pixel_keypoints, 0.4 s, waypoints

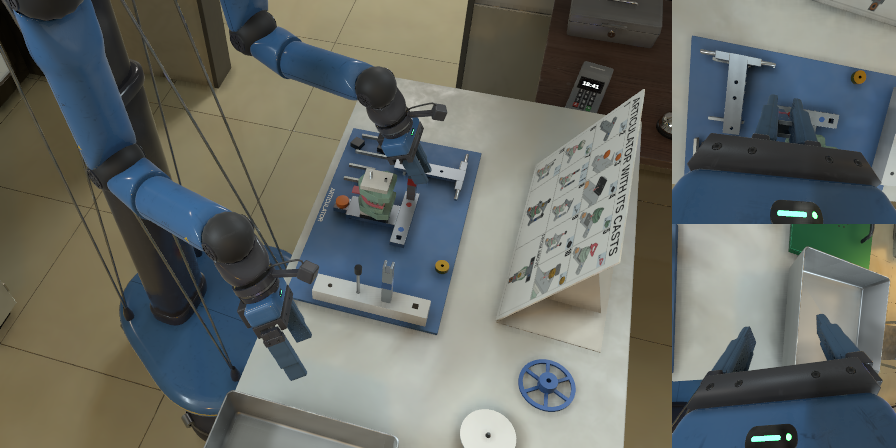R -59 200 1110, 44 81 39, -4 45 -89, 86. L 172 -103 1417, 44 65 62, -30 76 -58, 20. Base. Camera 1157, -2 -62 -78

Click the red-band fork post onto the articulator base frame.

R428601500466660500461721500 L561361504582433506585419501 B500500500
